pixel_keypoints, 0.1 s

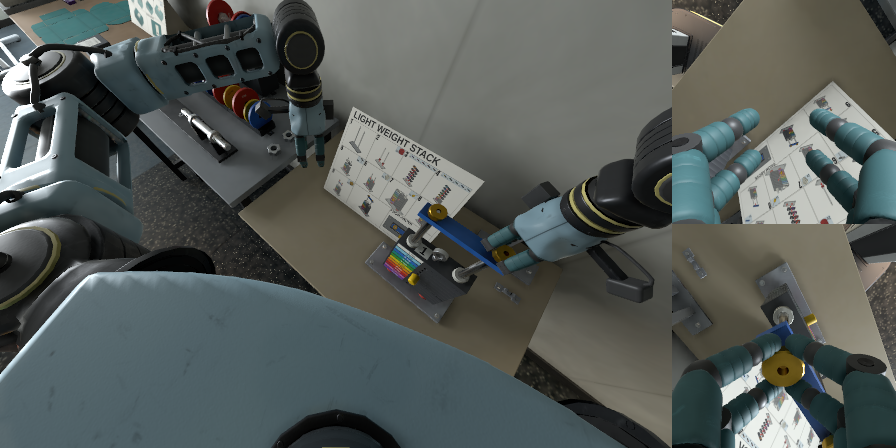R 270 48 360, 0 44 90, -94 30 -15, 2, tips 19 -9 128, 19 9 129, -19 8 128, -19 -9 129. L -54 -162 510, -1 44 90, -7 -89 44, 37, tips 19 27 131, 19 -26 131, -19 -27 131, -19 26 131. Base. Camera 714, 0 -44 -90

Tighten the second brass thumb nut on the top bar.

R739492493673546487661542502t499515493i500478488m500480489r500522487 L470321498475381496476405502t500500500i500500500m500500500r500500500 B500500500
